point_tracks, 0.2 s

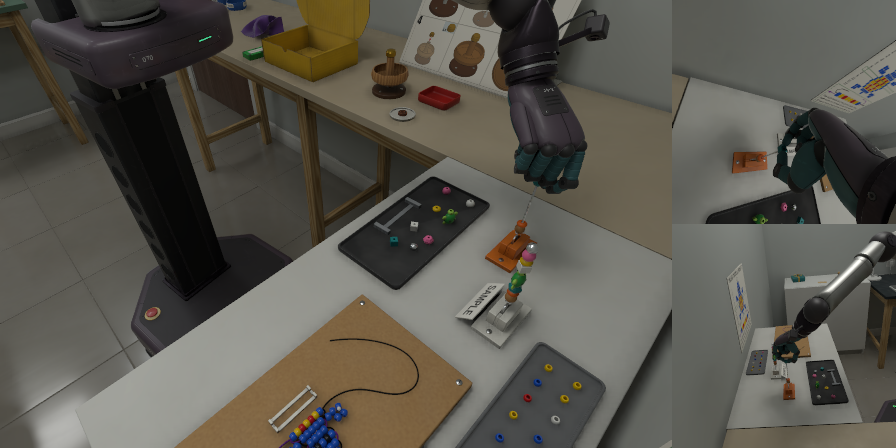R 275 -53 541, 3 73 68, 24 65 -72, 4, tips 18 33 107, 18 58 108, 6 45 63, -10 42 56, -22 42 51. Camera 477, -4 -73 -68
0: (567.7, 101.6, 0.459)
1: (530.4, 179.3, 0.549)
2: (540.8, 189.3, 0.532)
3: (0.018, 0.033, 0.107)
4: (0.018, 0.058, 0.108)
5: (0.006, 0.045, 0.063)
6: (-0.010, 0.042, 0.056)
7: (-0.022, 0.042, 0.051)

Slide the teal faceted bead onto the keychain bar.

0: (567.6, 101.2, 0.459)
1: (531.0, 179.8, 0.547)
2: (539.8, 188.3, 0.533)
3: (0.018, 0.039, 0.104)
4: (0.019, 0.052, 0.106)
7: (-0.021, 0.041, 0.052)
